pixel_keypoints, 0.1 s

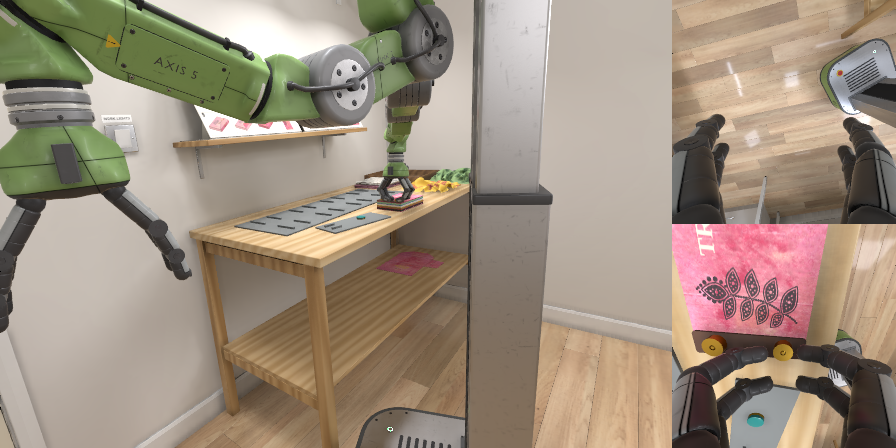R 226 -84 1377, 1 99 17, 80 9 -59, 28, tips 18 -23 131, 18 21 130, -18 20 130, -18 -20 131. L -233 59 354, 7 96 25, 79 -21 57, 126, tips 18 74 147, 18 -74 147, -18 -74 147, -18 74 147. Base. Camera 324, -7 -96 -25

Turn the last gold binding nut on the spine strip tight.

R559418499555465491565465505t500502500i500501500m500499499r500500500 L230404500 B500500500
